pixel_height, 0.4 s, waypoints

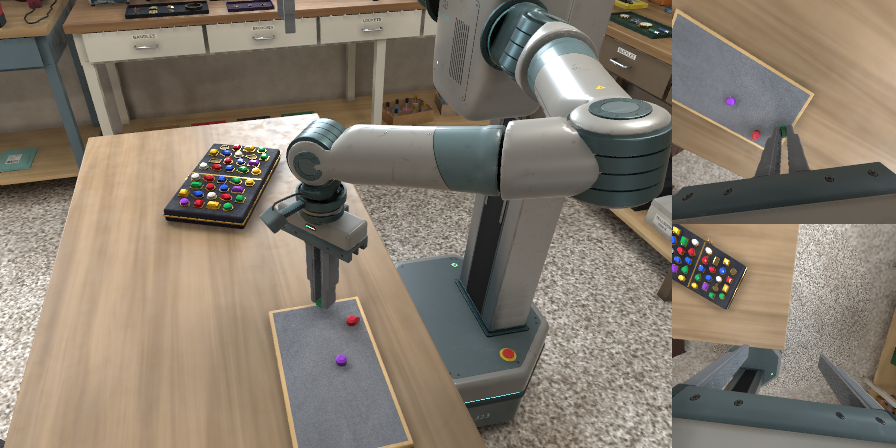R -121 370 1316, 0 100 0, -21 0 98, 128. L -20 592 594, 0 100 0, -79 0 61, 11. Base. Camera 629, 0 60 80, 100 0 0

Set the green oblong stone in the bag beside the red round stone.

R285018258500500500500 L278226070500540500489 B500500500
